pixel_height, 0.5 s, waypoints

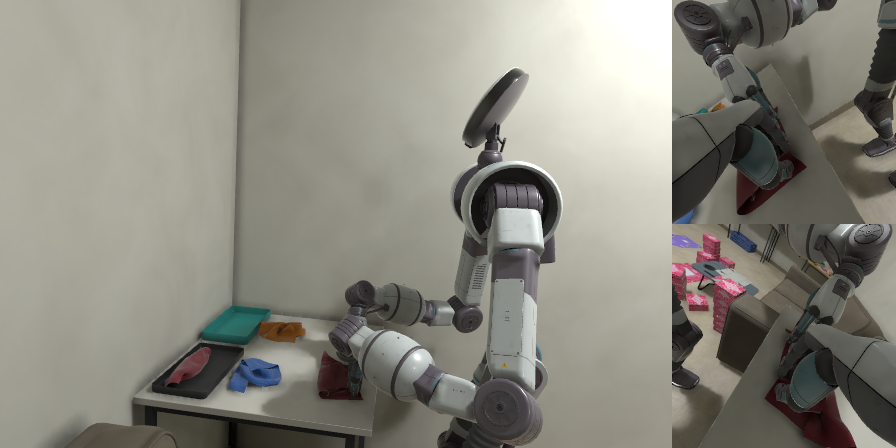R 113 685 1422, 0 100 -1, -16 -1 -99, 14, tips 22 44 151, 30 77 153, 6 79 154. L 98 685 1290, 0 100 4, -13 4 -99, 17, tips 22 -42 151, 30 -78 154, 6 -80 154. Base. Camera 704, 1 14 99, 100 -6 0

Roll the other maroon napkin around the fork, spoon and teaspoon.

R356369015500500500499t500500501i500499500m500498500 L353389016500500500491t500494499i500506499m500503499 B500500500
